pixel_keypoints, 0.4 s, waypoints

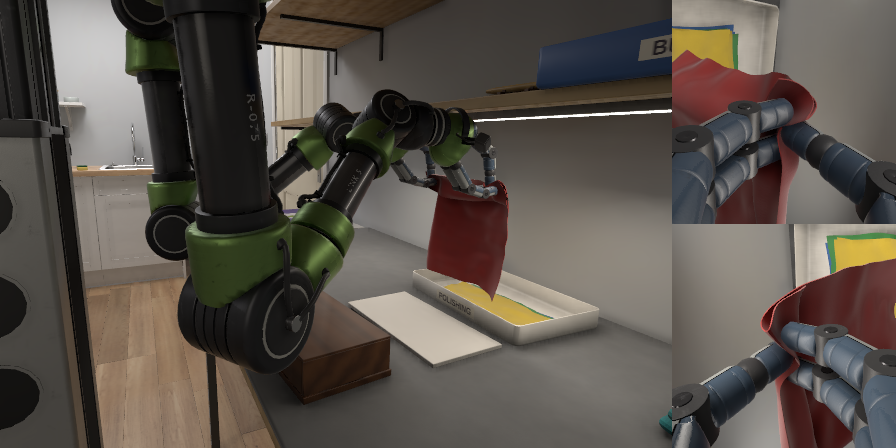R 262 -68 718, 67 60 44, -61 78 -13, 0, tips 0 -3 144, 12 7 146, -12 6 147. L 194 -97 869, 66 60 46, 61 -78 13, 0, tips 0 7 144, 12 -4 146, -12 -4 146. Base. Camera 1147, 1 -98 -20

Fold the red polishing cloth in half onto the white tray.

Rt500521487i500484492m500480490 Lt500479488i500518491m500517491 B500500500
